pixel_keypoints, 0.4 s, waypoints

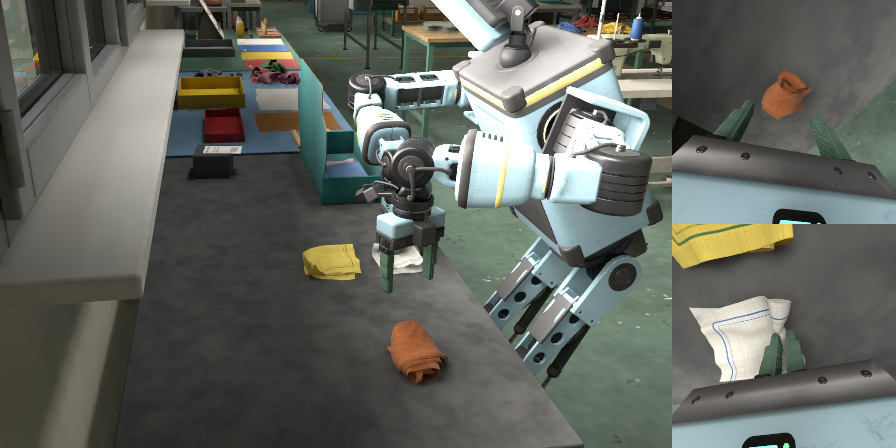R 140 57 1631, -3 92 39, -21 -38 90, 8. L 123 93 1180, -1 92 39, 83 -21 52, 80. Base. Camera 710, 2 -92 -40

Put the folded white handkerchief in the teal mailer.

R561465499559538501557533497 L574483500 B500500500
